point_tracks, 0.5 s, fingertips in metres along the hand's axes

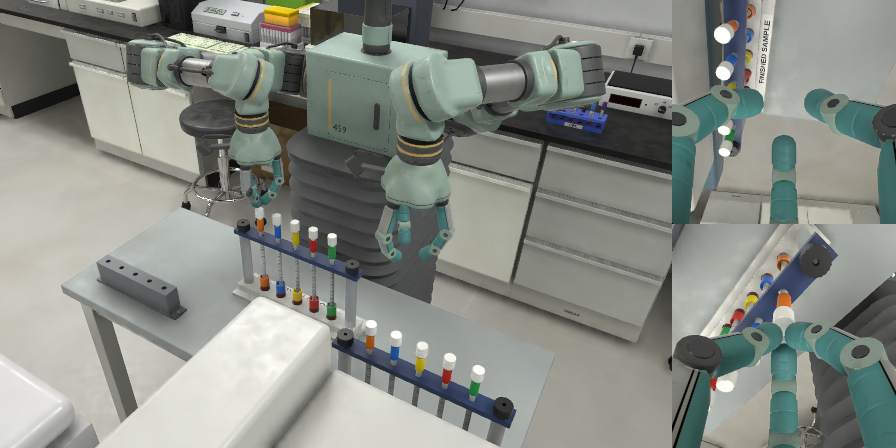R -149 -50 1083, -1 82 57, 36 -53 77, 4, tips 0 -10 147, 8 5 147, -9 5 147. L 106 33 819, -1 82 57, -13 -57 81, 32, tips 0 24 147, 21 -12 147, -21 -12 147. Base. Camera 831, 1 -82 -57
0: (253.1, 140.7, 1.015)
1: (255.1, 199.9, 1.074)
2: (260.7, 193.9, 1.092)
3 thumb: (0.000, -0.010, 0.147)
4 index: (0.008, 0.005, 0.147)
5 middle: (-0.009, 0.005, 0.147)
10: (415.5, 173.7, 0.751)
11: (403.6, 234.9, 0.841)
12: (412.0, 256.1, 0.798)
13 thumb: (0.000, 0.024, 0.147)
14 index: (0.021, -0.012, 0.147)
15 middle: (-0.021, -0.012, 0.147)
base: (0.000, 0.000, 0.000)

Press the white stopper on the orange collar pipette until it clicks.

0: (253.3, 147.5, 1.023)
1: (255.6, 205.4, 1.084)
2: (260.4, 200.3, 1.099)
3 thumb: (0.000, -0.003, 0.145)
4 index: (-0.001, 0.000, 0.144)
5 middle: (-0.001, 0.000, 0.144)
10: (415.4, 173.8, 0.751)
11: (403.5, 235.1, 0.840)
12: (411.9, 256.1, 0.798)
14 index: (0.020, -0.012, 0.147)
15 middle: (-0.021, -0.011, 0.147)
